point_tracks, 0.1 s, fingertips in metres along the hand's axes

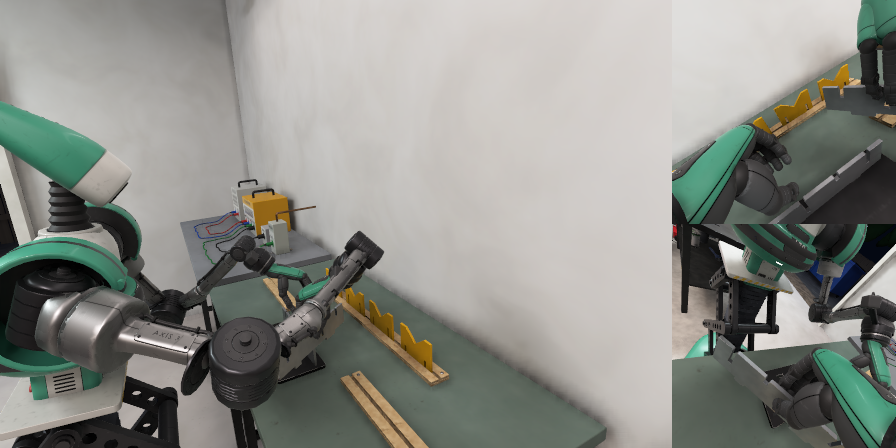R -51 236 807, -3 98 19, -93 -9 35, 1, tips 15 38 124, 20 55 126, 4 53 125, -12 49 122, -28 51 109. L -94 224 999, 27 96 2, -94 27 -20, 24, tips 15 -27 124, 21 -67 125, 4 -66 125, -12 -65 121, -28 -68 109. Base. Camera 548, -8 -97 -25
0: (312.6, 278.8, 0.785)
1: (316.1, 331.9, 0.804)
2: (307.5, 330.1, 0.811)
3 thumb: (0.015, 0.038, 0.124)
4 index: (0.020, 0.055, 0.126)
5 middle: (0.004, 0.053, 0.125)
6 ring: (-0.012, 0.049, 0.122)
7 little: (-0.028, 0.051, 0.109)
10: (288.0, 263.2, 0.996)
11: (292.3, 308.3, 0.994)
12: (307.9, 303.2, 1.003)
13 thumb: (0.015, -0.027, 0.124)
14 index: (0.021, -0.067, 0.125)
15 middle: (0.004, -0.066, 0.125)
16 ring: (-0.012, -0.065, 0.121)
17 little: (-0.028, -0.068, 0.109)
base: (0.000, 0.000, 0.000)

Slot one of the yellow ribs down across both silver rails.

0: (302.6, 274.3, 0.806)
1: (306.8, 326.2, 0.825)
2: (298.2, 325.3, 0.829)
3 thumb: (0.015, 0.057, 0.116)
4 index: (0.020, 0.043, 0.121)
5 middle: (0.005, 0.051, 0.125)
6 ring: (-0.012, 0.046, 0.121)
10: (296.5, 250.8, 1.026)
11: (299.0, 293.7, 1.036)
12: (314.1, 289.2, 1.045)
14 index: (0.021, -0.066, 0.125)
16 ring: (-0.013, -0.067, 0.121)
17 little: (-0.028, -0.069, 0.109)
